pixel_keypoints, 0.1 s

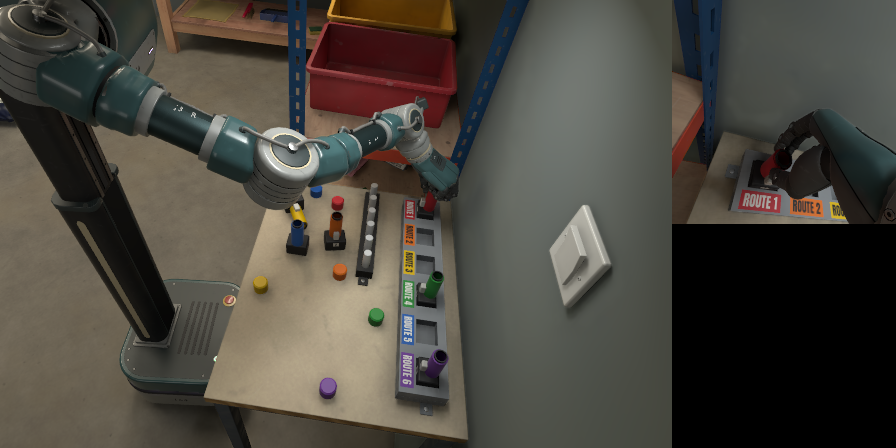R 234 -77 987, 1 53 85, 92 32 -20, 19, tips 15 28 124, 23 62 125, 6 63 125, -10 43 56, -22 42 51. Base. Camera 786, 7 -66 -75

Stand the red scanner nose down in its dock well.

R607401502592448500601453503t502526490i498487496m499485493r500500500l500500500
